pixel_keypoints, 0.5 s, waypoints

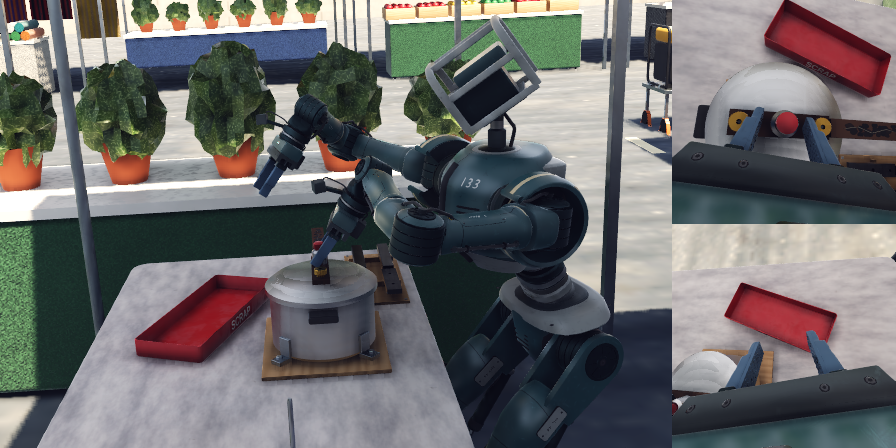R -170 -84 1969, -54 83 10, -27 -28 92, 60. L -35 66 1783, -53 79 30, 9 -30 95, 54. Base. Camera 793, -5 -95 -30

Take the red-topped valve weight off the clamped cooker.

L513477500483543486482547514
